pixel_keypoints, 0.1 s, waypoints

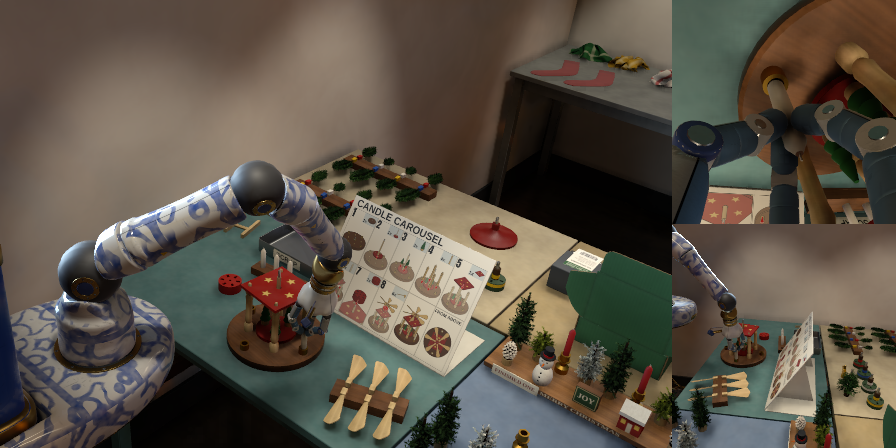R -67 243 1735, -25 73 63, -65 -61 45, 6, tips 0 -6 145, 11 7 146, -12 7 146. Base. Camera 1937, 9 -86 -51

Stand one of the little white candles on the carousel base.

R482606502475666501466651503t499516490i473489482m527487480 B499500500
